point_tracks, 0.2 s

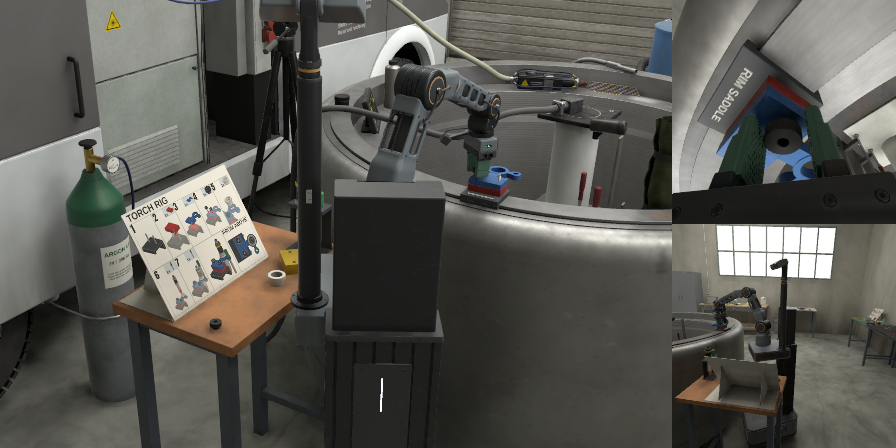R 395 -151 2261, -1 90 43, -32 -41 85, 37. Base. Camera 1949, 1 -90 -43
0: (480.5, 127.5, 2.210)
1: (481.7, 172.3, 2.237)
2: (472.1, 164.9, 2.286)
base: (0.000, 0.000, 0.000)

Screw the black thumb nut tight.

0: (480.6, 127.5, 2.209)
1: (479.5, 169.7, 2.254)
2: (474.2, 167.5, 2.269)
